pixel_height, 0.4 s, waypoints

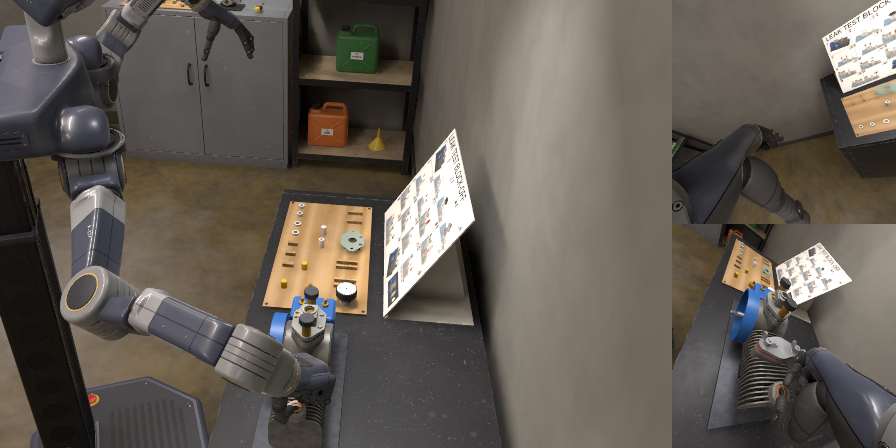R -27 773 656, 2 100 -2, 57 0 82, 6, tips 18 31 107, 18 61 108, 7 44 64, -10 42 58, -22 41 52. L -258 528 1593, 0 100 0, -95 0 -32, 96, tips 15 12 123, 21 -106 124, 4 -106 125, -13 -107 122, -28 -104 102. Base. Camera 887, 2 55 84, 100 -4 0

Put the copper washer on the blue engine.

R297410110500500500494t499503498i501495497m500500500r500500500l500500500 L227054360500500500500 B500500500
